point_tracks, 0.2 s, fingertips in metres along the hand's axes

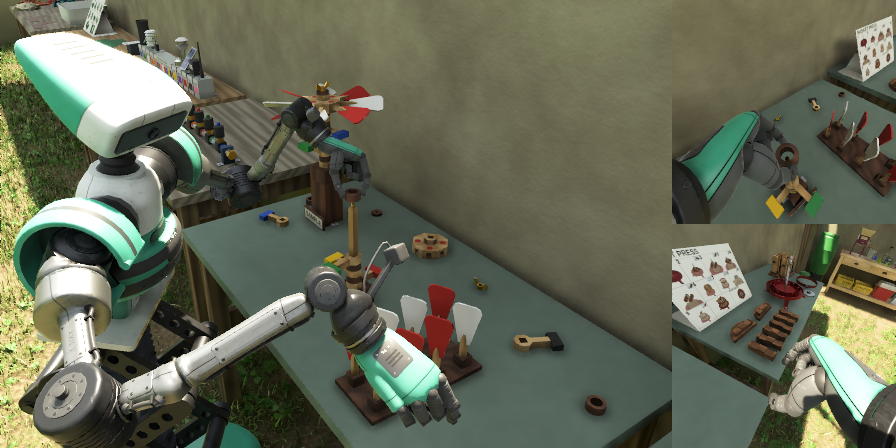R 129 238 773, 36 67 65, 60 37 -71, 32, tips 15 14 124, 16 79 126, 6 43 74, -10 40 66, -21 39 60. L 41 -76 1331, 13 99 0, -97 13 -19, 21, tips 15 -21 124, 16 -68 125, 7 -45 62, -10 -42 56, -22 -42 51. Base. Camera 1629, -3 -88 -48
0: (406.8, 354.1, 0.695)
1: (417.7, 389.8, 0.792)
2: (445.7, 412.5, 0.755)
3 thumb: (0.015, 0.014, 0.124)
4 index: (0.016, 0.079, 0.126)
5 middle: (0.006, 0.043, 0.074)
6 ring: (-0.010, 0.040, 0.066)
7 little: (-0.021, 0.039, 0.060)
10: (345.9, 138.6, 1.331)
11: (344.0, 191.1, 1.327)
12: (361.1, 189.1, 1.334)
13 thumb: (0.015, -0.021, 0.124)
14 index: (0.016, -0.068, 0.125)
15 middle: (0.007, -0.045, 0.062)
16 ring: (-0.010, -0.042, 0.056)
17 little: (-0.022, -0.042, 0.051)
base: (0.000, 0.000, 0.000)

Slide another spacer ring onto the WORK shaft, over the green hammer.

0: (406.7, 353.8, 0.695)
1: (417.5, 389.4, 0.792)
2: (445.7, 412.2, 0.755)
4 index: (0.016, 0.080, 0.126)
5 middle: (0.006, 0.044, 0.073)
10: (346.1, 148.7, 1.343)
11: (347.5, 200.5, 1.340)
12: (358.1, 199.2, 1.344)
13 thumb: (0.016, -0.032, 0.122)
14 index: (0.016, -0.058, 0.123)
15 middle: (0.007, -0.044, 0.063)
17 little: (-0.021, -0.041, 0.052)
